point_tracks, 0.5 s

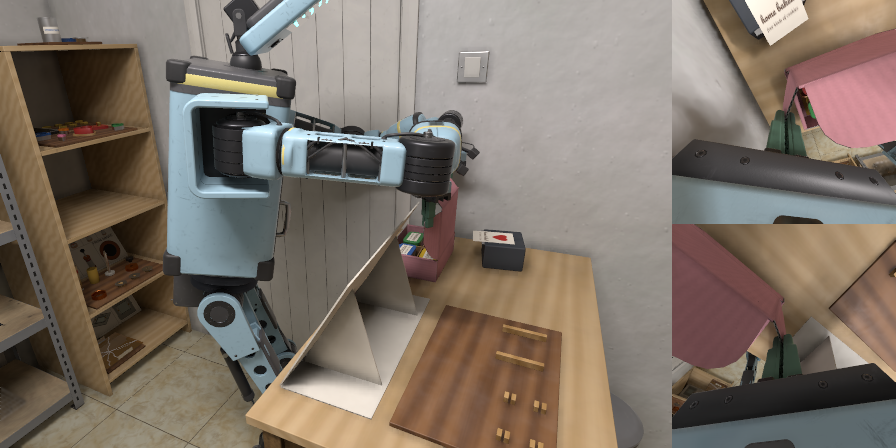R 237 -5 1106, 4 92 40, 42 35 -84, 2. L 338 -100 1323, 3 92 38, -86 22 -45, 2. Base. Camera 1418, -3 -92 -39
0: (429.2, 176.5, 1.059)
1: (424.3, 219.6, 1.115)
2: (429.4, 222.5, 1.097)
10: (447.0, 152.3, 1.277)
11: (441.6, 191.3, 1.318)
12: (447.0, 189.9, 1.328)
base: (0.000, 0.000, 0.000)

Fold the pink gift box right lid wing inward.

0: (423.2, 174.5, 1.081)
1: (421.7, 216.9, 1.137)
2: (423.7, 219.8, 1.118)
10: (441.7, 153.1, 1.279)
11: (439.0, 192.2, 1.316)
12: (442.5, 190.6, 1.329)
